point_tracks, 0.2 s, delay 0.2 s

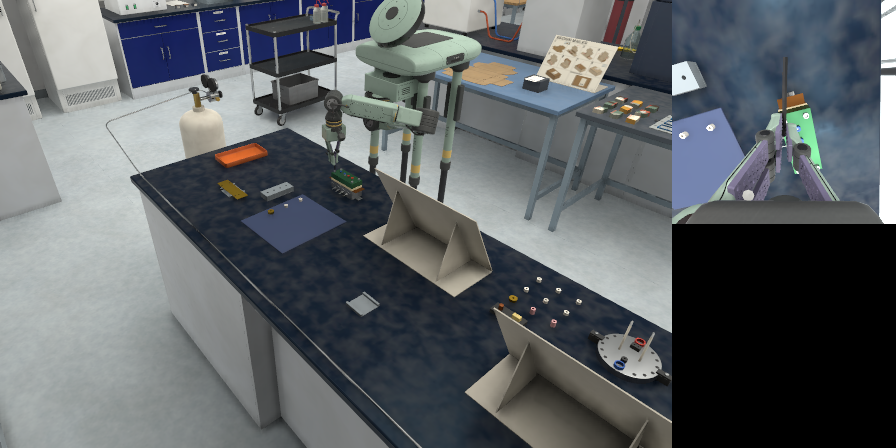R -8 -265 1980, 0 83 56, 91 -23 34, 4. Base. Camera 1027, 0 -83 -56
0: (332.8, 130.7, 1.913)
1: (330.2, 158.6, 1.976)
2: (335.6, 157.5, 1.984)
base: (0.000, 0.000, 0.000)

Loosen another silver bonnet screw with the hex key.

0: (338.7, 131.7, 1.903)
1: (336.5, 158.6, 1.975)
2: (340.8, 159.7, 1.967)
